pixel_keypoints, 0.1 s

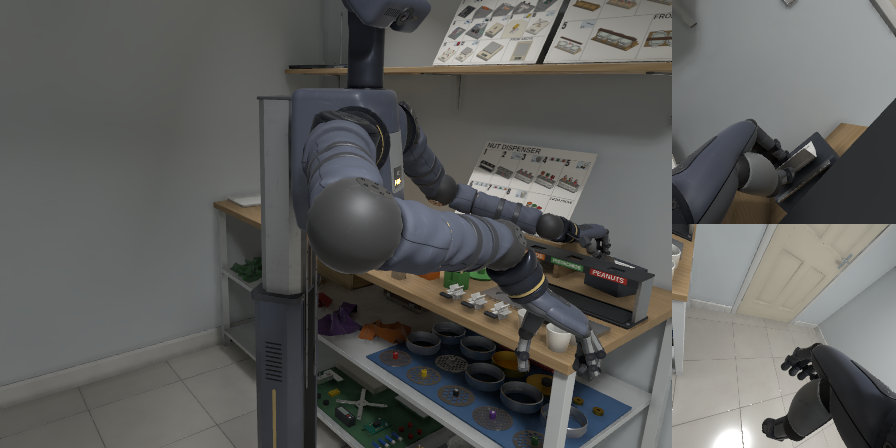R 333 216 798, -2 96 26, 100 3 -3, 70, tips 15 5 124, 21 89 125, 4 89 125, -12 90 122, -28 92 108. L 773 92 1498, 52 73 44, -80 60 -7, 0, tips 15 -40 124, 21 -51 126, 3 -50 125, -12 -46 121, -27 -49 110. Base. Camera 1354, 2 -96 -26

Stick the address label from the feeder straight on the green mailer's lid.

R723600500t500500500i500499500m500500500r500500500l500500500 L753493497763540498768534498t501488496i499509496m501504498r500501500l500500500 B500500500
